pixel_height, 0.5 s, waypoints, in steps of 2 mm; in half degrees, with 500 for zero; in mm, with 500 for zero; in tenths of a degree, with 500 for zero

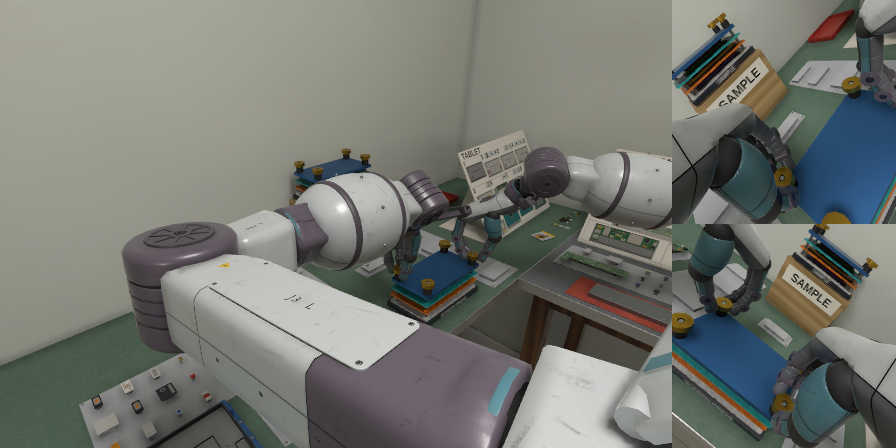R 325 501 850, 0 100 -1, -77 1 64, 17, tips 20 40 153, 34 78 154, 8 77 154. L 134 507 793, -1 100 -1, 25 0 -97, 17, tips 25 -40 152, 34 -79 154, 8 -75 153. Base. Camera 1466, -1 44 90, 100 3 0

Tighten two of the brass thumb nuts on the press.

R472251482500599499485t505530489i498486495m500487494 L399267480500572499485t499473490i498514496m500510496 B500500500
